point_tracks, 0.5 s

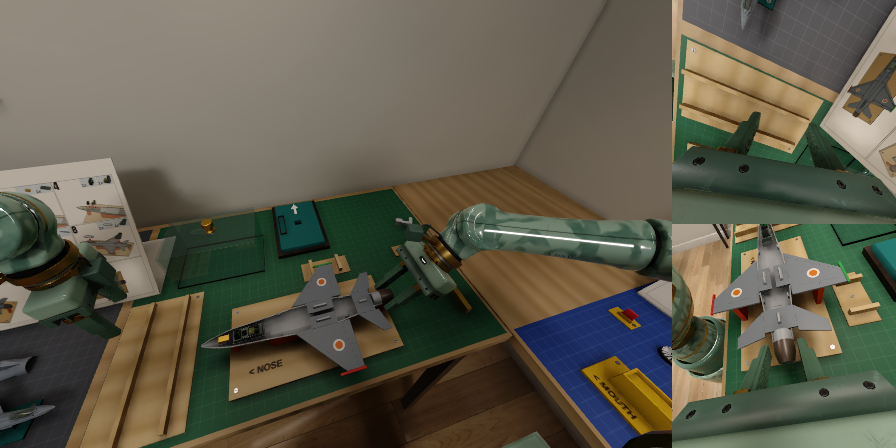R 102 145 479, -68 66 33, -28 -65 71, 37. L -389 155 413, 1 73 68, -45 -61 65, 64. Base. Camera 1287, 0 -73 -68
0: (433.6, 258.5, 0.440)
1: (391.7, 307.0, 0.459)
2: (379.4, 282.7, 0.499)
10: (56.6, 270.9, 0.331)
11: (116.4, 292.2, 0.440)
12: (108.2, 333.5, 0.385)
base: (0.000, 0.000, 0.000)

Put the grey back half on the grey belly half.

0: (439.1, 237.9, 0.414)
1: (397.7, 291.6, 0.434)
2: (384.8, 273.2, 0.464)
10: (-7.1, 279.3, 0.311)
11: (72.8, 298.5, 0.422)
12: (55.6, 343.9, 0.366)
